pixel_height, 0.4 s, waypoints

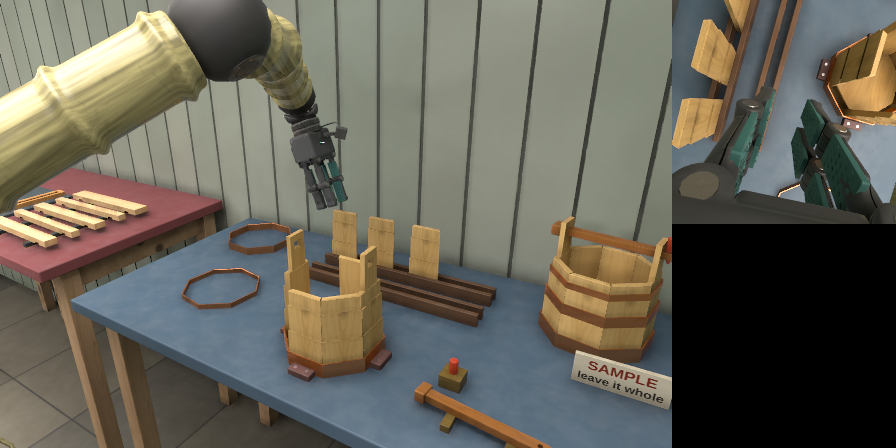R -22 339 1011, 30 93 -20, -55 -1 -84, 29. Camera 563, -1 37 93, 100 3 0

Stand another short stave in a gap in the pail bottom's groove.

R345199175523499535500
